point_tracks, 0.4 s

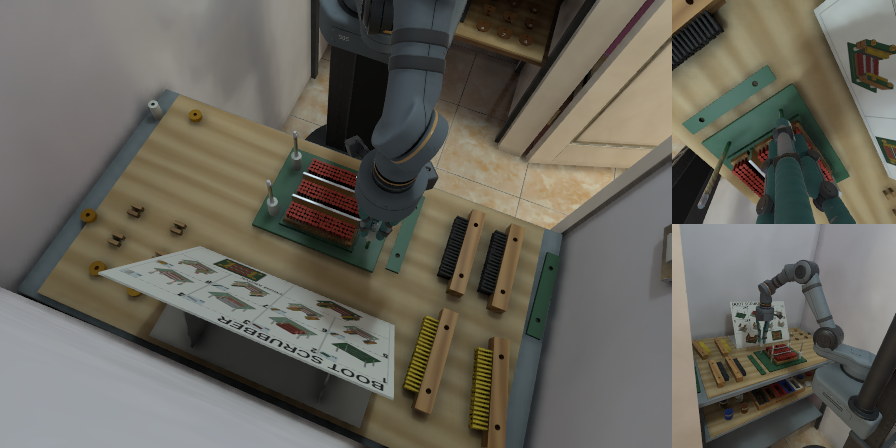R 70 8 788, -6 40 91, -21 89 -41, 19. Base. Camera 838, 5 -41 -91
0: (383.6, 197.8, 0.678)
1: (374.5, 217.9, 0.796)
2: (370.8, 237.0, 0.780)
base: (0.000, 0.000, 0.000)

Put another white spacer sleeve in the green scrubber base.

0: (378.8, 212.1, 0.727)
1: (370.1, 233.7, 0.841)
2: (368.2, 243.1, 0.832)
